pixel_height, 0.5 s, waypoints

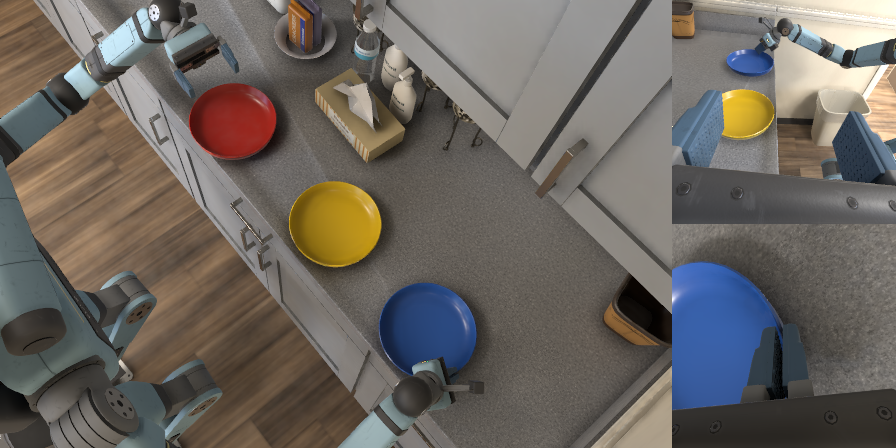R 306 1415 260, 57 73 38, 28 26 -92, 4. L -203 1113 801, 57 12 -81, -82 6 -57, 94. Camera 1452, 4 92 40, 100 -4 0

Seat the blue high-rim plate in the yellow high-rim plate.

R448373049500500500496 L211076339
